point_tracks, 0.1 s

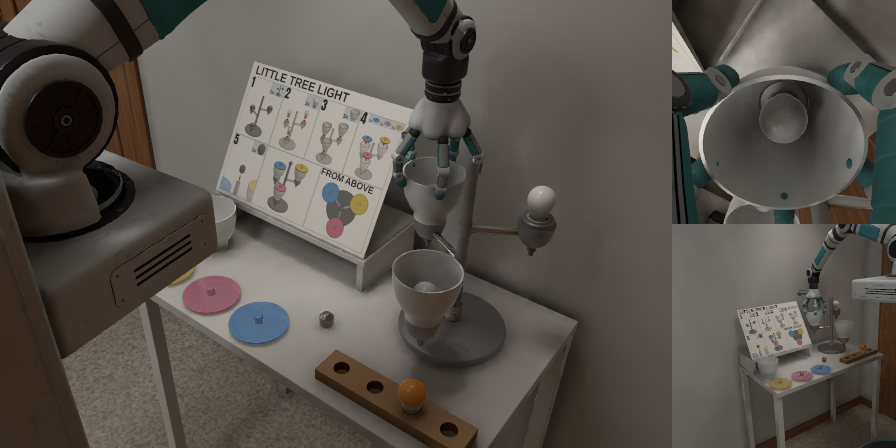R 177 -89 1160, 0 83 56, 60 45 -67, 105, tips 0 -61 147, 57 -19 146, 35 49 146, -35 49 146, -59 -19 146. Base. Camera 845, 0 -83 -55
0: (439.6, 111.6, 1.093)
1: (410.1, 160.3, 1.202)
2: (459.0, 187.9, 1.118)
3: (0.000, -0.061, 0.147)
4: (0.057, -0.019, 0.146)
5: (0.035, 0.049, 0.146)
6: (-0.035, 0.049, 0.146)
7: (-0.059, -0.019, 0.146)
base: (0.000, 0.000, 0.000)

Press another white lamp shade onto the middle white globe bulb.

0: (439.4, 110.9, 1.093)
1: (412.6, 161.2, 1.196)
2: (455.7, 185.5, 1.122)
3: (0.000, -0.048, 0.146)
4: (0.036, -0.012, 0.143)
5: (0.023, 0.031, 0.144)
6: (-0.022, 0.031, 0.143)
7: (-0.036, -0.012, 0.143)
